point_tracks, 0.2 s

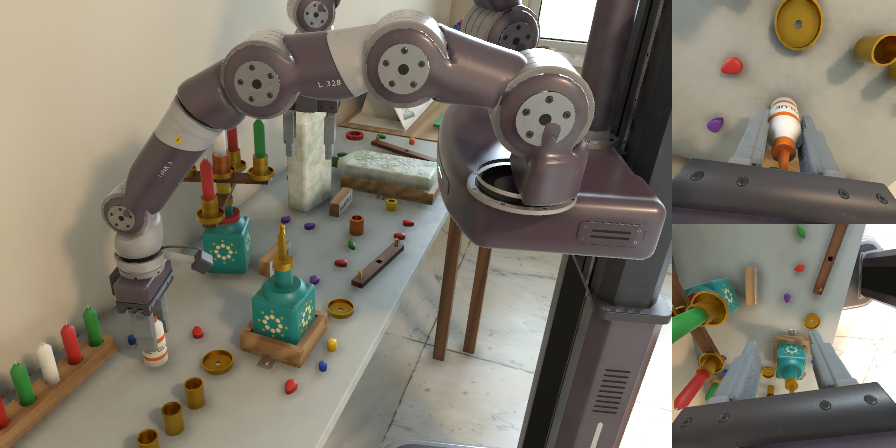R -44 -127 1015, -3 88 48, 99 9 -10, 55. L -282 170 927, -2 87 49, -12 48 -87, 35. Base. Camera 659, 2 -87 -49
0: (309.3, 77.5, 0.957)
1: (286.8, 146.2, 1.019)
2: (330.8, 149.5, 1.011)
10: (142.0, 268.2, 0.869)
11: (145.2, 344.7, 0.904)
12: (159.0, 321.8, 0.951)
base: (0.000, 0.000, 0.000)

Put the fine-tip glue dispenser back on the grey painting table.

0: (309.2, 77.3, 0.957)
1: (293.5, 146.5, 1.017)
2: (324.0, 148.9, 1.012)
10: (142.0, 268.9, 0.869)
11: (142.6, 349.8, 0.895)
12: (161.5, 318.5, 0.960)
